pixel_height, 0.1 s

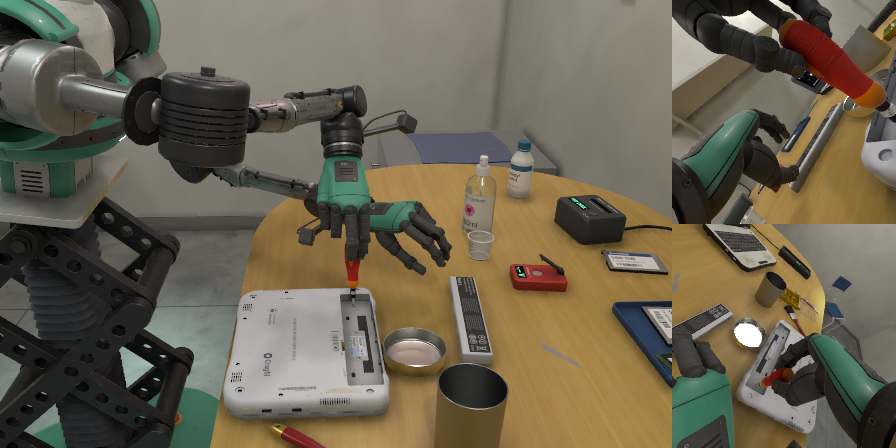R 27 448 847, -1 100 -1, 6 -1 -100, 15, tips 17 31 124, 23 60 125, 7 63 125, -10 43 56, -22 42 51. L 153 504 901, 68 69 -25, -47 67 57, 44, tips 15 -17 124, 23 -76 125, 6 -76 125, -10 -40 66, -22 -39 59. Camera 574, 0 43 90, 100 0 0

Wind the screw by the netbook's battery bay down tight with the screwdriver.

R354247125500492501486t504527489i498489496m499484492r500500500l500500500 L429261070500500500501t500500500i500500500l500500500
